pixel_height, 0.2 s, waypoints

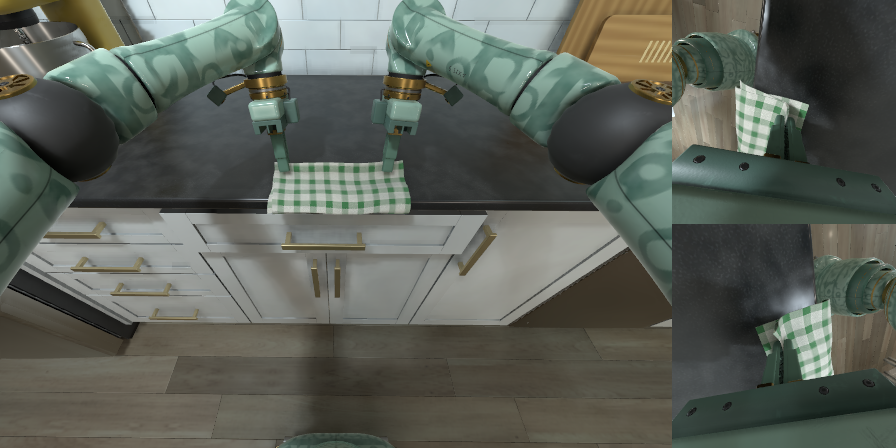R 102 311 414, -8 96 -27, 0 -27 -96, 2. L -102 309 413, 10 96 -28, 0 28 96, 2. Base. Head 0 50. Camera 505, 0 77 64, 100 0 0

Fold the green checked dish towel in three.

R387164194501500500512 L283163196501500501512 B500500500 E500498
